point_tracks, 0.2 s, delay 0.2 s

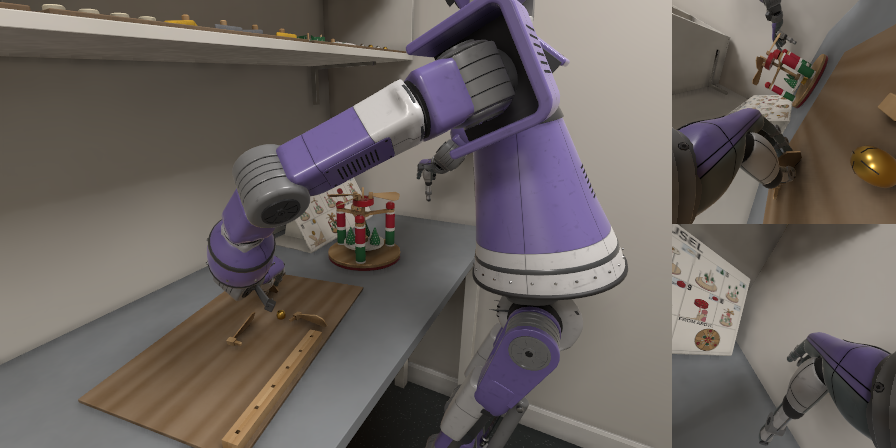R 297 -126 1325, -1 72 69, -13 -69 71, 72, tips 15 -12 123, 15 105 124, 6 43 74, -10 41 66. L -168 157 994, -17 57 81, -48 67 -57, 17, tips 15 -31 124, 24 -62 125, 6 -63 125, -10 -40 66. Base. Camera 501, -4 -94 -33
0: (428.7, 156.0, 1.242)
1: (426.5, 194.3, 1.293)
2: (418.7, 177.5, 1.358)
3: (0.015, -0.012, 0.123)
4: (0.015, 0.105, 0.124)
5: (0.006, 0.043, 0.074)
6: (-0.010, 0.041, 0.066)
10: (270.7, 261.5, 0.898)
11: (264.7, 290.1, 0.984)
12: (273.1, 279.1, 1.005)
13: (0.015, -0.031, 0.124)
14: (0.024, -0.062, 0.125)
15: (0.006, -0.063, 0.125)
16: (-0.010, -0.040, 0.066)
base: (0.000, 0.000, 0.000)

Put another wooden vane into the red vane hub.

0: (428.7, 156.0, 1.242)
1: (425.5, 192.2, 1.301)
2: (419.6, 179.5, 1.350)
3: (0.015, 0.003, 0.124)
4: (0.015, 0.085, 0.125)
5: (0.006, 0.044, 0.074)
10: (270.7, 261.5, 0.898)
11: (266.0, 288.4, 0.987)
12: (271.9, 280.7, 1.002)
13: (0.015, -0.036, 0.124)
14: (0.024, -0.056, 0.125)
15: (0.006, -0.055, 0.125)
16: (-0.010, -0.041, 0.066)
